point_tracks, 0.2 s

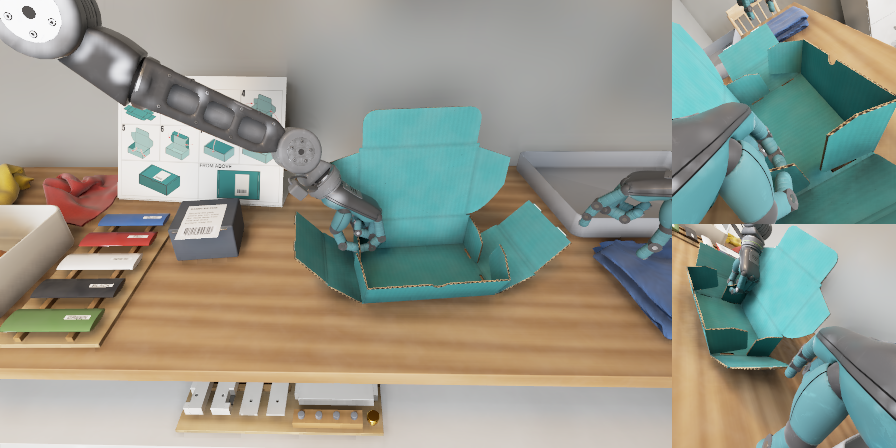R 437 17 597, -17 73 66, -75 -54 40, 50, tips 15 3 125, 15 91 125, 6 44 75, -10 40 66. L 44 52 704, 2 87 48, -100 6 -5, 0, tips 18 -37 105, 19 -52 107, 6 -45 62, -10 -44 55. Base. Camera 471, -1 -83 -55
0: (671.7, 171.2, 0.518)
1: (637.3, 246.3, 0.584)
2: (591.3, 222.0, 0.611)
3: (0.015, 0.003, 0.125)
4: (0.015, 0.091, 0.125)
5: (0.006, 0.044, 0.075)
6: (-0.010, 0.040, 0.066)
10: (359.3, 191.5, 0.646)
11: (353.4, 251.2, 0.704)
12: (364.2, 250.6, 0.705)
13: (0.018, -0.037, 0.105)
14: (0.019, -0.052, 0.107)
15: (0.006, -0.045, 0.062)
16: (-0.010, -0.044, 0.055)
base: (0.000, 0.000, 0.000)

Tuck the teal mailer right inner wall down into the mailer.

0: (655.6, 194.1, 0.530)
1: (621.9, 264.5, 0.597)
2: (579.5, 237.8, 0.627)
10: (357.8, 195.7, 0.652)
11: (351.6, 254.8, 0.709)
12: (362.4, 254.2, 0.710)
13: (0.020, -0.056, 0.095)
14: (0.023, -0.033, 0.094)
15: (0.006, -0.045, 0.063)
